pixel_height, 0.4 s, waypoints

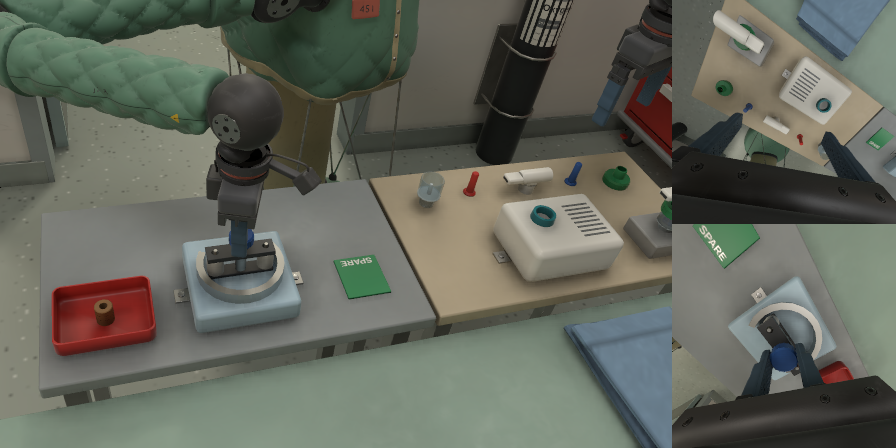R -52 645 638, 0 100 0, -5 0 -100, 32. L 510 500 850, 0 100 0, -80 0 -60, 110. Camera 752, 8 68 72, 99 -12 0

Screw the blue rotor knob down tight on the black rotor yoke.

R240236107500462500511 L623105252
